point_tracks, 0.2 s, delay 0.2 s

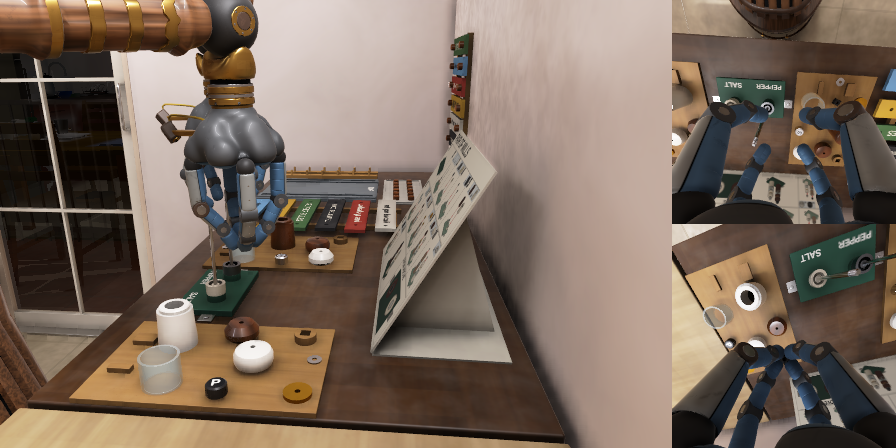R -133 17 720, 2 95 30, 93 -13 35, 9, tips 0 -13 179, 14 0 178, 0 16 179, -15 0 178. L -199 -53 945, 1 96 29, -67 -21 71, 66, tips 0 43 179, 44 0 179, 0 -43 179, -43 0 179. Base. Camera 390, -1 -95 -30
0: (235.0, 151.0, 0.684)
1: (231.4, 236.6, 0.715)
2: (251.9, 233.8, 0.725)
3: (0.000, -0.013, 0.179)
4: (0.014, 0.000, 0.178)
5: (0.000, 0.016, 0.179)
6: (-0.015, 0.000, 0.178)
10: (223.3, 129.8, 0.910)
11: (216.7, 191.0, 0.976)
12: (240.6, 198.7, 0.914)
13: (0.000, 0.043, 0.179)
14: (0.044, 0.000, 0.179)
15: (0.000, -0.043, 0.179)
16: (-0.043, 0.000, 0.179)
base: (0.000, 0.000, 0.000)

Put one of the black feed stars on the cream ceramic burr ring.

0: (225.1, 109.2, 0.735)
1: (225.3, 190.5, 0.766)
2: (238.4, 189.1, 0.774)
3: (0.000, -0.004, 0.174)
4: (0.003, 0.000, 0.172)
5: (0.000, 0.003, 0.172)
6: (-0.004, 0.000, 0.172)
10: (235.9, 146.5, 1.004)
11: (228.4, 201.3, 1.069)
12: (252.1, 208.8, 1.010)
14: (0.043, 0.000, 0.179)
base: (0.000, 0.000, 0.001)
